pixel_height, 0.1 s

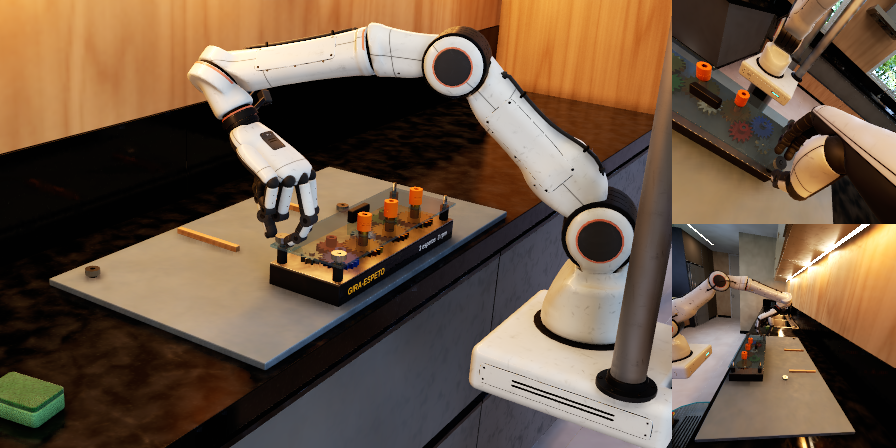R -61 622 1578, 0 100 -1, 82 0 -57, 28, tips 21 42 176, 34 91 178, 9 92 178, -14 59 81, -32 59 74. Base. Camera 736, 2 36 93, 100 -5 0

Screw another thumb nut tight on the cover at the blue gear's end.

R281231114501460499501t500499501i500500500m500500500r500499506l501498506 B500500500
